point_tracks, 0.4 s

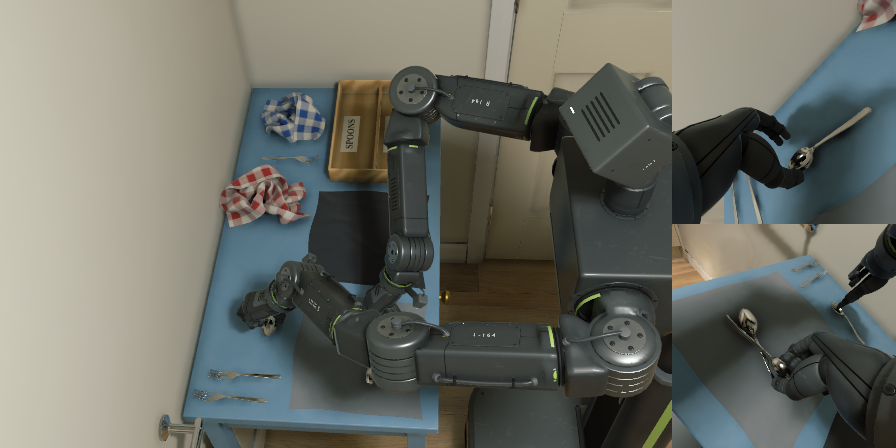R 106 204 1533, 35 64 68, -93 31 18, 5, tips 14 33 104, 20 52 105, 6 47 105, -9 36 47, -18 35 43. L -140 189 1548, 8 61 79, 98 10 -17, 43, tips 12 -11 105, 20 -67 106, 5 -67 105, -8 -34 56, -18 -33 50. Base. Camera 2154, -8 -60 -79
0: (369.3, 291.0, 1.451)
1: (394.7, 324.6, 1.531)
2: (382.9, 328.2, 1.535)
3: (0.014, 0.033, 0.104)
4: (0.020, 0.052, 0.105)
5: (0.006, 0.047, 0.105)
6: (-0.009, 0.036, 0.047)
7: (-0.018, 0.035, 0.043)
10: (255.3, 285.0, 1.453)
11: (280.1, 319.7, 1.542)
12: (249.7, 315.8, 1.553)
13: (0.012, -0.011, 0.105)
14: (0.020, -0.067, 0.106)
15: (0.005, -0.067, 0.105)
16: (-0.008, -0.034, 0.056)
17: (-0.018, -0.033, 0.050)
base: (0.000, 0.000, 0.000)

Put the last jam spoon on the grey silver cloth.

0: (369.3, 291.2, 1.450)
1: (398.5, 323.6, 1.528)
2: (379.2, 329.5, 1.536)
3: (0.012, 0.022, 0.104)
4: (0.020, 0.062, 0.105)
5: (0.006, 0.058, 0.105)
6: (-0.009, 0.036, 0.048)
7: (-0.017, 0.033, 0.045)
10: (257.9, 291.0, 1.467)
11: (282.3, 324.9, 1.556)
12: (252.3, 321.1, 1.567)
13: (0.012, -0.012, 0.105)
17: (-0.018, -0.033, 0.049)
